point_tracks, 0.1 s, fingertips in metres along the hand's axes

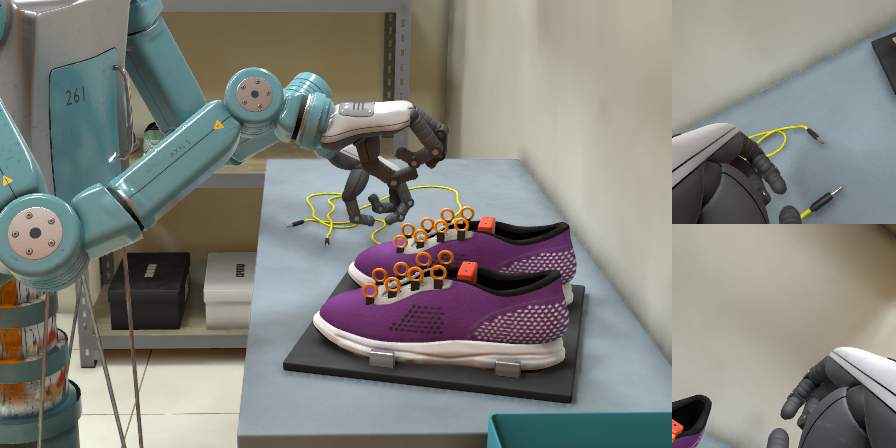R 107 -57 1320, 60 71 37, 80 -48 -37, 4, tips 18 33 106, 18 61 108, 6 43 75. L 66 6 1687, 5 99 12, -95 9 -31, 7, tips 17 -31 106, 18 -63 108, 7 -43 75. Base. Camera 555, 1 -95 -31
0: (365.5, 98.1, 1.276)
1: (417.2, 179.6, 1.325)
2: (434.2, 169.3, 1.316)
3 thumb: (0.018, 0.033, 0.106)
4 index: (0.018, 0.061, 0.108)
5 middle: (0.006, 0.043, 0.075)
10: (374.5, 147.4, 1.673)
11: (370.2, 227.9, 1.683)
12: (386.7, 226.3, 1.691)
13 thumb: (0.017, -0.031, 0.106)
14 index: (0.018, -0.063, 0.108)
15 middle: (0.007, -0.043, 0.075)
base: (0.000, 0.000, 0.000)

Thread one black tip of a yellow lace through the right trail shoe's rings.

0: (365.5, 98.1, 1.276)
1: (417.2, 179.6, 1.325)
2: (434.1, 169.3, 1.316)
3 thumb: (0.017, 0.032, 0.106)
4 index: (0.017, 0.061, 0.108)
5 middle: (0.007, 0.043, 0.074)
10: (375.5, 150.4, 1.672)
11: (371.2, 230.9, 1.682)
12: (387.8, 229.3, 1.690)
13 thumb: (0.018, -0.031, 0.107)
15 middle: (0.007, -0.044, 0.075)
